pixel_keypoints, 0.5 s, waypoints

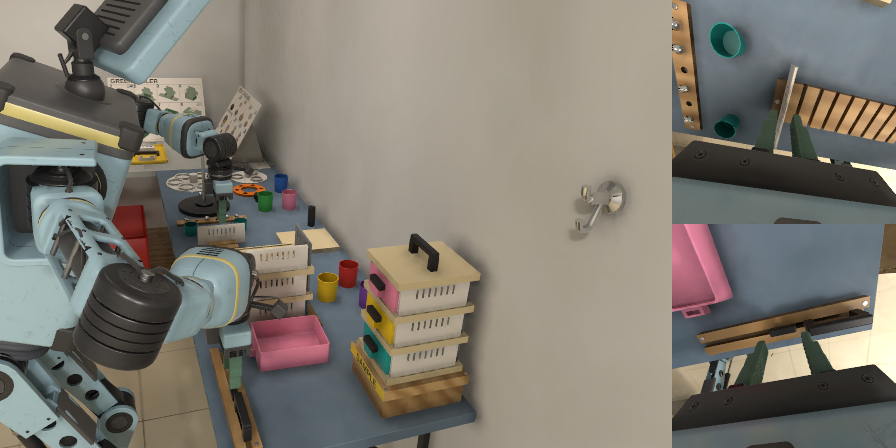R -190 270 1021, -7 91 40, 35 40 -85, 48. L -329 -20 1603, -6 91 40, 35 40 -85, 20. Base. Camera 738, 6 -91 -40

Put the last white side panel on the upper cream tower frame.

R395635500 L386448510387510510384502509
